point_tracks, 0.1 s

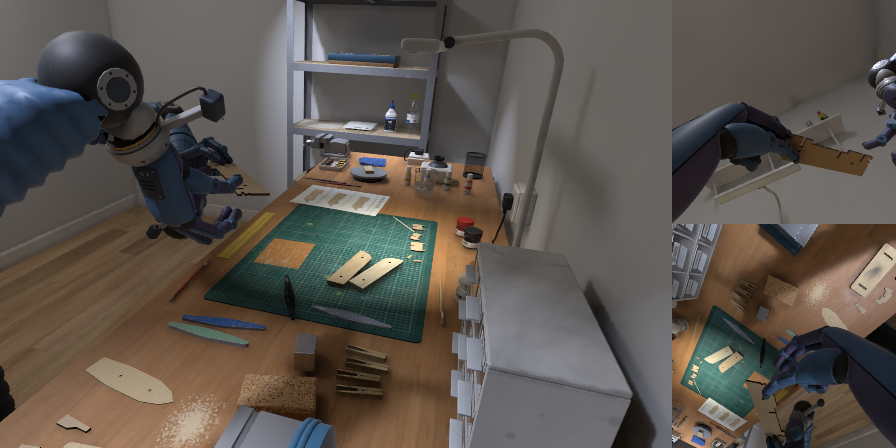R -147 -40 591, 38 -3 92, -15 98 10, 31, tips 15 20 145, 23 65 142, 6 65 141, -9 32 70. L -202 -102 756, 79 -1 -62, 19 95 23, 0, tips 15 -37 144, 23 -52 142, 6 -51 142, -9 -36 58. Camera 499, 4 -92 -40
0: (166.4, 191.5, 0.480)
1: (233.0, 176.7, 0.589)
2: (228.4, 212.4, 0.594)
3: (0.015, 0.020, 0.145)
4: (0.023, 0.065, 0.142)
5: (0.006, 0.065, 0.141)
6: (-0.009, 0.032, 0.070)
10: (185.2, 172.1, 0.830)
11: (224.3, 171.7, 0.758)
12: (221.5, 160.7, 0.754)
13: (0.015, -0.037, 0.144)
14: (0.023, -0.052, 0.142)
15: (0.006, -0.051, 0.142)
16: (-0.009, -0.036, 0.058)

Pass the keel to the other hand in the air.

0: (167.8, 193.4, 0.486)
1: (235.6, 178.5, 0.593)
2: (230.9, 211.2, 0.599)
3: (0.015, 0.024, 0.145)
4: (0.023, 0.062, 0.141)
5: (0.006, 0.062, 0.141)
10: (184.3, 172.2, 0.823)
11: (223.4, 171.9, 0.751)
12: (220.6, 160.9, 0.747)
13: (0.019, -0.072, 0.136)
14: (0.020, -0.033, 0.133)
15: (0.005, -0.034, 0.132)
16: (-0.009, -0.035, 0.058)
